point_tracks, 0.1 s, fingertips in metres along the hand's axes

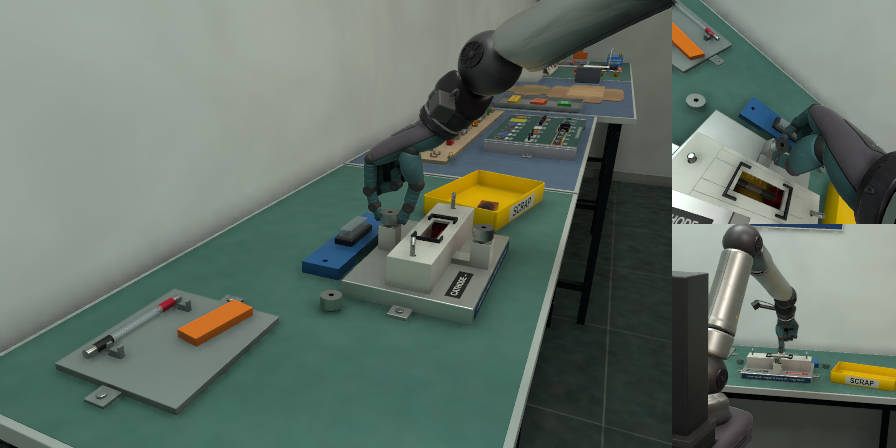R 77 -16 781, 0 93 37, -90 -17 41, 9, tips 15 30 124, 15 63 126, 7 45 62, -10 43 56, -22 42 51. Camera 346, 0 -93 -36
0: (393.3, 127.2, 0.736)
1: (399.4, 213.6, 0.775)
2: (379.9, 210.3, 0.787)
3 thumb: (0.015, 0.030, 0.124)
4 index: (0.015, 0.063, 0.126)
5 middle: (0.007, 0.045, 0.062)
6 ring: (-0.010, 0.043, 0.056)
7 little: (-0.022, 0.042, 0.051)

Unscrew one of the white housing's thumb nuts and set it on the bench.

0: (394.1, 126.5, 0.736)
1: (397.3, 212.7, 0.775)
2: (383.9, 210.6, 0.783)
3 thumb: (0.016, 0.045, 0.119)
4 index: (0.018, 0.044, 0.119)
6 ring: (-0.010, 0.044, 0.056)
